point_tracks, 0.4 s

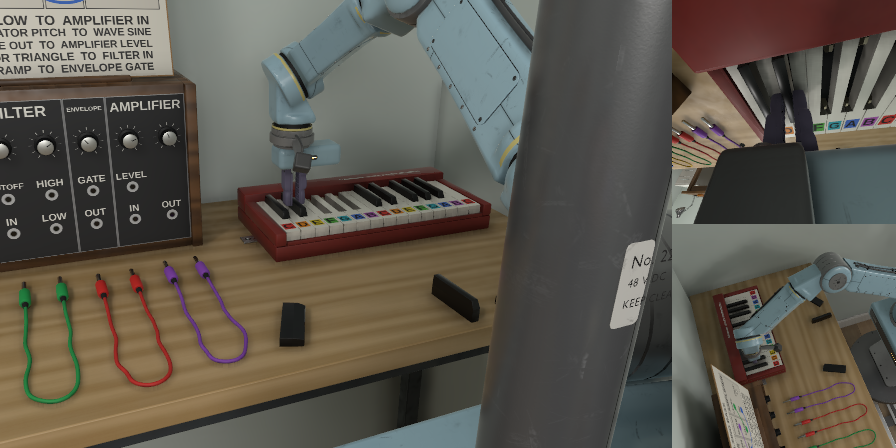R -72 -43 1051, -4 93 37, 90 -13 42, 9. Camera 415, 4 -93 -37
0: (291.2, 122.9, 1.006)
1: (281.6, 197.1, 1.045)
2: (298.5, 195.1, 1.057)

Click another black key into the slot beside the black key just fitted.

0: (291.3, 128.8, 1.010)
1: (284.6, 202.1, 1.051)
2: (296.0, 200.7, 1.059)
